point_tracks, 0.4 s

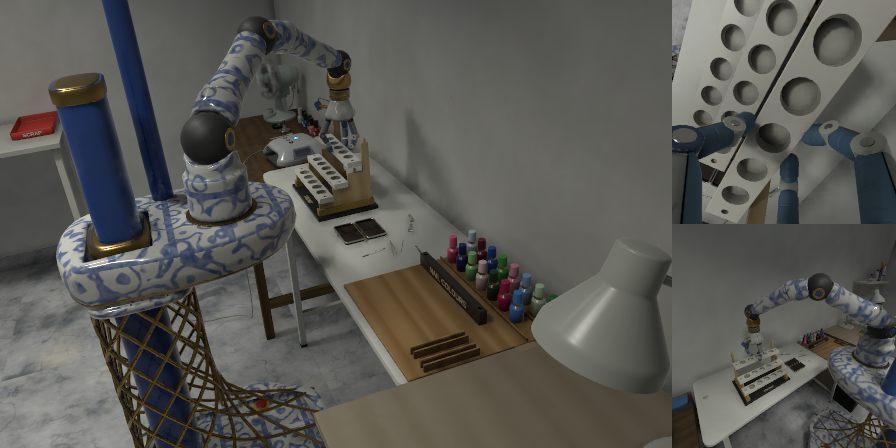R 18 -237 1793, 4 89 45, 94 -18 27, 39, tips 0 -36 146, 17 16 143, -17 16 143. Base. Camera 778, -9 -88 -46
0: (339.2, 107.1, 1.739)
1: (331.6, 147.0, 1.785)
2: (349.8, 144.2, 1.801)
3: (0.000, -0.036, 0.146)
4: (0.017, 0.016, 0.143)
5: (-0.017, 0.016, 0.143)
base: (0.000, 0.000, 0.000)

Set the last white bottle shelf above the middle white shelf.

0: (340.0, 107.7, 1.741)
1: (334.6, 147.1, 1.789)
2: (348.3, 145.0, 1.801)
3: (0.000, -0.014, 0.139)
4: (0.008, 0.004, 0.137)
5: (-0.008, 0.003, 0.137)
